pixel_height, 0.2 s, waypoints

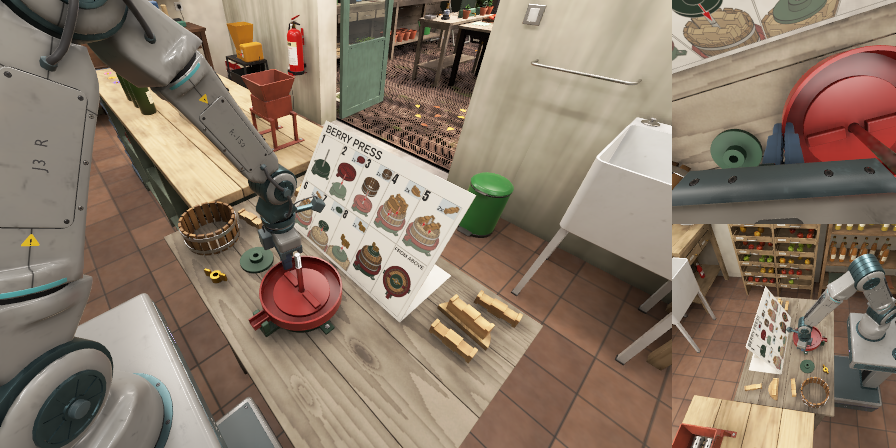R -115 536 459, 1 100 -1, 50 -1 -87, 2. Base. Camera 582, 0 67 74, 100 0 0

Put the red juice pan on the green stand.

R286262046500500500516 B500500500
